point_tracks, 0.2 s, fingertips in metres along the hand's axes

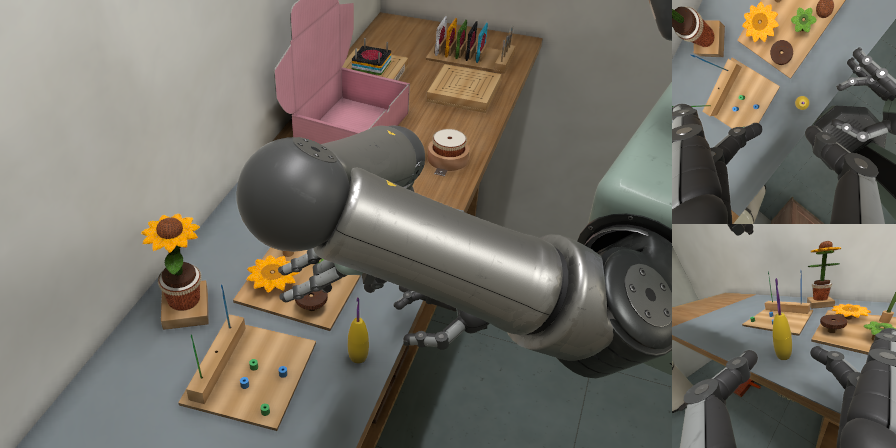R 122 163 1337, -97 22 3, -12 -64 76, 61, tips 0 -40 145, 23 100 131, 0 39 147, -23 100 131. L 20 93 1206, -18 54 82, 98 0 21, 50, tips 0 34 145, 23 -98 133, 0 -33 146, -23 -100 132. Base. Camera 1061, -2 -77 -64
0: (476.9, 304.1, 1.334)
1: (412.0, 337.7, 1.306)
2: (402.8, 302.5, 1.368)
3 thumb: (0.000, -0.040, 0.145)
4 index: (0.023, 0.100, 0.131)
5 middle: (0.000, 0.039, 0.147)
6 ring: (-0.023, 0.100, 0.131)
10: (365.0, 243.0, 1.107)
11: (370.3, 283.5, 1.213)
12: (325.7, 284.0, 1.199)
13 thumb: (0.000, 0.034, 0.145)
14 index: (0.023, -0.098, 0.133)
15 middle: (0.000, -0.033, 0.146)
16 ring: (-0.023, -0.100, 0.132)
base: (0.000, 0.000, 0.000)

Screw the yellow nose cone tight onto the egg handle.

done
